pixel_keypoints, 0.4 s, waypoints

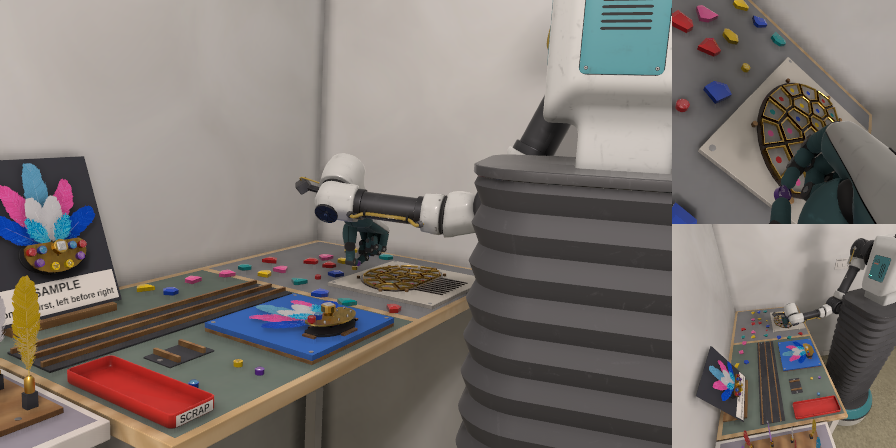R 47 88 1389, -3 98 18, 51 -14 85, 3, tips 18 33 106, 18 58 108, 7 44 67, -10 41 60, -22 41 54. Base. Camera 391, 4 -98 -18

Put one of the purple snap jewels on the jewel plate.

R524476499520563501524561497t500501499i500496499m500500499r500501500l501499500 B498538493
